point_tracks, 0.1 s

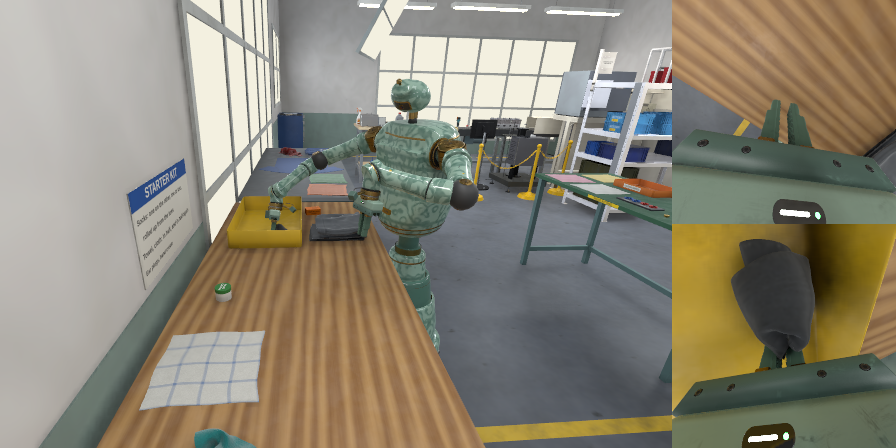R -303 52 1733, -12 99 3, 12 5 -99, 7. L 93 28 1262, -16 95 27, -49 -32 81, 12. Base. Camera 1518, 2 -93 -36
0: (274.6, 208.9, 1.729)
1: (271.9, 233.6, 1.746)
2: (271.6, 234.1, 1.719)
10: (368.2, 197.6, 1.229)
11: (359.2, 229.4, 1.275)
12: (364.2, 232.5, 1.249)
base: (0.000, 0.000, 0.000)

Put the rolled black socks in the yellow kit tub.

0: (274.6, 209.0, 1.733)
1: (272.0, 233.8, 1.747)
2: (271.7, 234.0, 1.721)
10: (368.1, 197.7, 1.229)
11: (359.1, 229.5, 1.275)
12: (364.2, 232.5, 1.249)
